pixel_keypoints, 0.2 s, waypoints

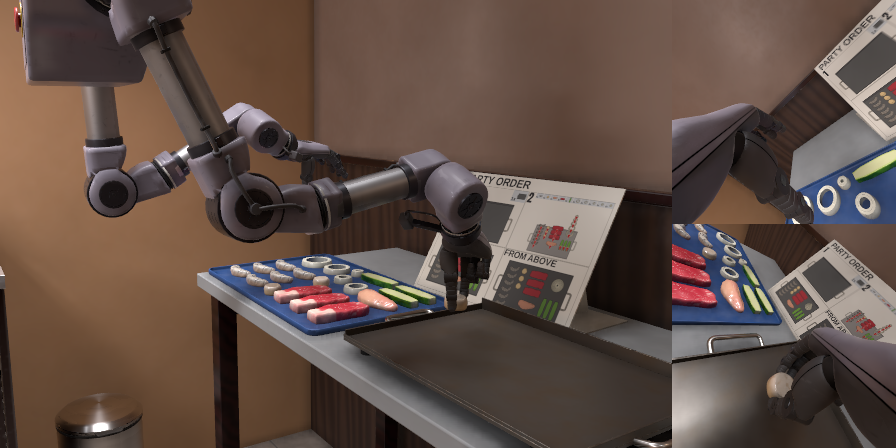R 204 129 1127, 0 98 17, 34 -16 93, 31, tips 15 23 124, 22 68 125, 5 69 125, -12 42 57, -28 39 52. L -28 -87 1496, 23 79 56, -68 54 -49, 96, tips 15 12 123, 26 -105 124, 5 -106 125, -16 -106 122, -40 -102 103. Base. Camera 1261, 0 -98 -17

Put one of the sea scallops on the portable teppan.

R625505489621613495624605484t500507499i500496499m500497499r500500500l500500500 L474373500 B500500500
